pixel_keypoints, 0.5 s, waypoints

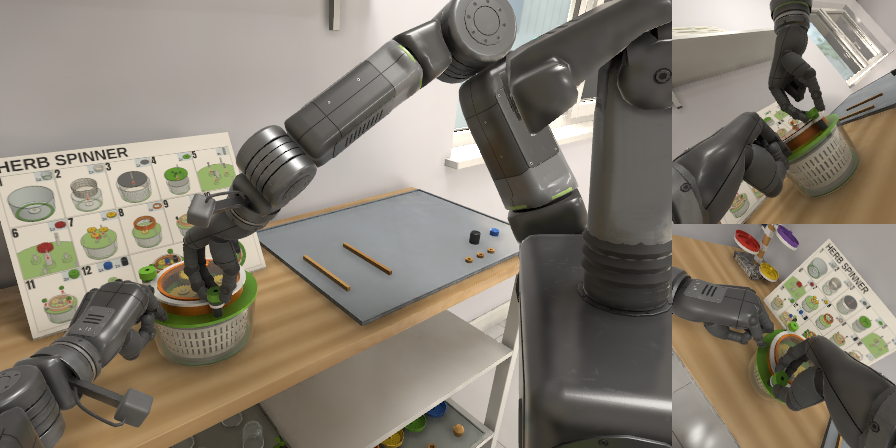R -169 94 614, -2 92 40, -86 -22 47, 15, tips 15 31 124, 24 62 126, 5 60 125, -10 43 56, -22 42 51. L -247 132 609, 10 28 95, -12 96 -27, 0, tips 21 -44 80, 17 -51 125, 6 -44 74, -10 -40 66, -22 -39 60. Base. Camera 467, 2 -91 -40

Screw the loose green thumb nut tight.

R371481500377604499381592502t505529488i497483493m500488494r500500500l500500500 L272633505322654504325633504t500500500i500501499m500500500r500499500l500500500 B500500500
